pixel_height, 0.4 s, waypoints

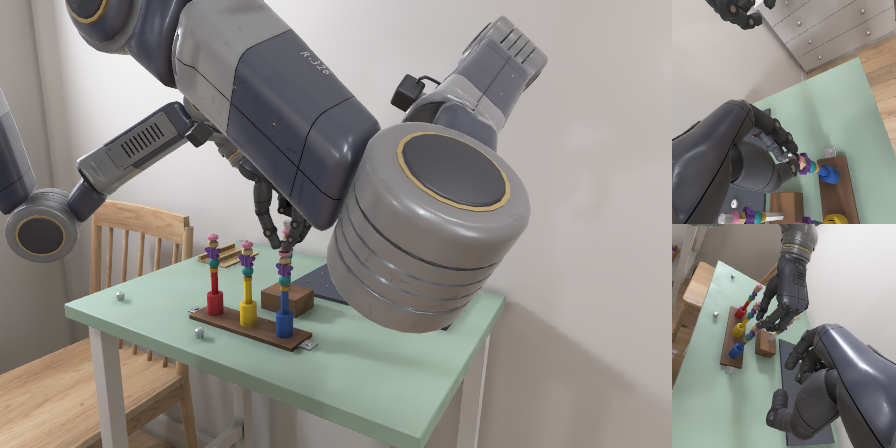R 61 149 626, -11 98 14, -63 -17 75, 14, tips 17 27 106, 17 67 108, 6 44 74, -10 40 66, -21 39 59. L -76 223 726, 3 100 0, -98 3 17, 5, tips 18 -37 124, 24 -57 126, 6 -56 124, -10 -41 58, -21 -40 53. Base. Camera 391, 1 26 97, 100 -2 0

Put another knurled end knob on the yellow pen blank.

R379211242500500500501t500500500i500500500m500500500r500500500l500500500 L283239169499520499495t495489496i498510497m500503499r499498498l500499498
